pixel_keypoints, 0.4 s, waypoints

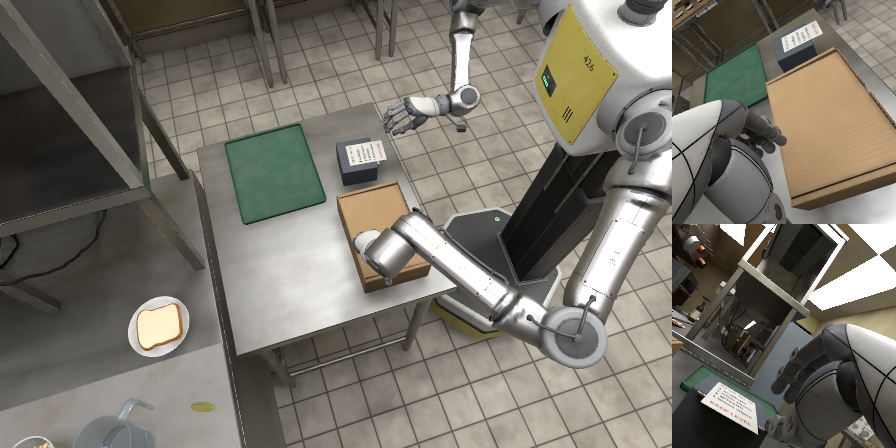R 173 -289 1357, -71 48 52, -68 -25 -69, 22, tips 15 31 135, 25 70 135, 7 70 136, -11 70 132. L 106 94 1086, 18 57 80, 42 69 -59, 98, tips 9 6 134, 25 -108 136, 6 -108 135, -11 -109 132. Base. Camera 1190, -5 -47 -88

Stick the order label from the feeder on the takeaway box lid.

R582343515555385508549379513t500500500i500500500m500500500 L537515500555585498530528502t500500500r500500500 B500500500
